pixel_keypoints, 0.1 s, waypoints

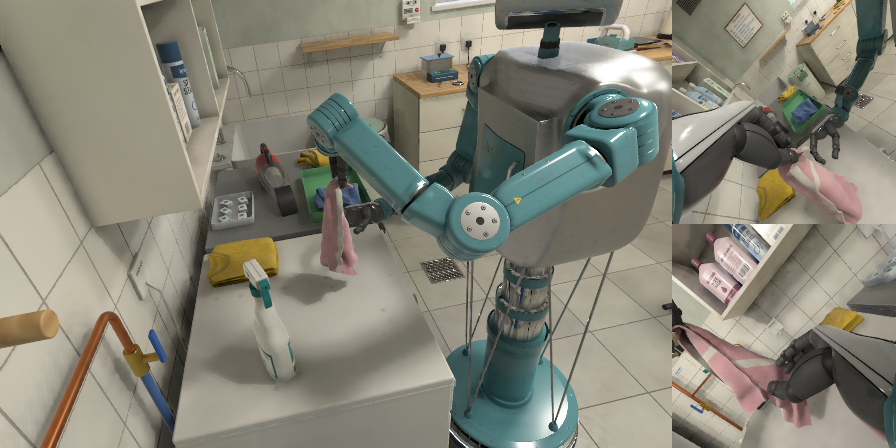R 34 14 1030, -25 52 -82, -96 -5 26, 24, tips 15 28 124, 21 67 126, 4 66 125. L 11 -98 880, 8 74 67, 15 66 -74, 0, tips 15 -37 126, 21 -49 125, 5 -47 125. Base. Camera 1555, -10 -84 -53

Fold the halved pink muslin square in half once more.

R522473500523508499503506501t500499500i500500500m500500500 L500358500505436497503426503t504463482i497523488m500511493 B500500500
